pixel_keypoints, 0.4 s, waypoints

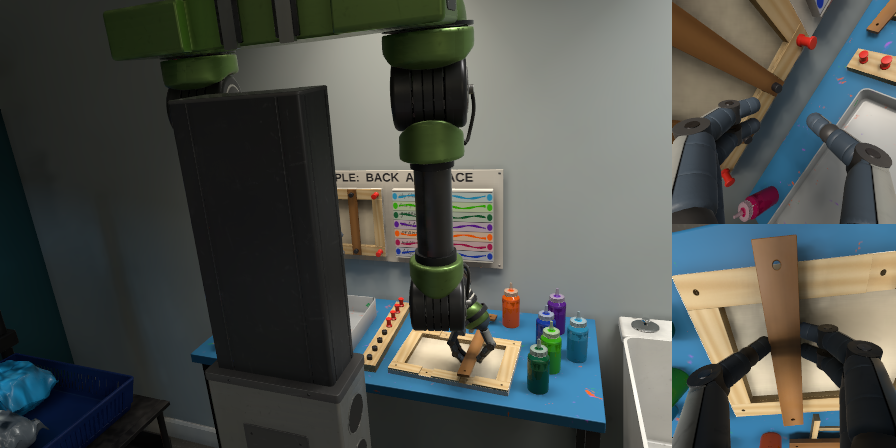R 346 338 1318, 9 95 31, -89 -6 45, 24, tips 0 -20 144, 12 21 146, -12 21 146. L 9 63 1647, 58 39 71, 19 79 -59, 46, tips 0 32 145, 12 -31 147, -12 -31 147. Base. Camera 805, -10 -95 -30

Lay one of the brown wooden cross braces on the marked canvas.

R635638511641700513630698508t500519492i500483494m500483494 L479506500504542498500513502t500500500i500500499m500500499 B500500500
